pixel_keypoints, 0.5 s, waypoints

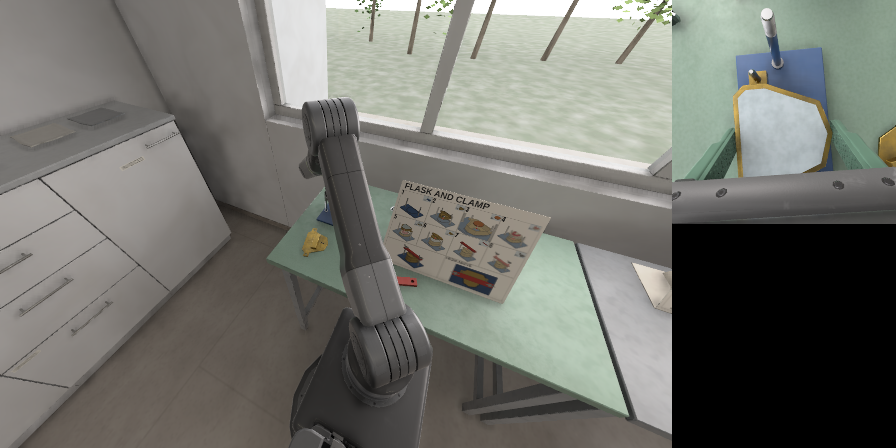R 37 -66 946, 34 75 56, -43 66 -62, 95. Base. Camera 1564, 0 -68 -73

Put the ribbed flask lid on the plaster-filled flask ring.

R498436490514459496501487486 B500500500
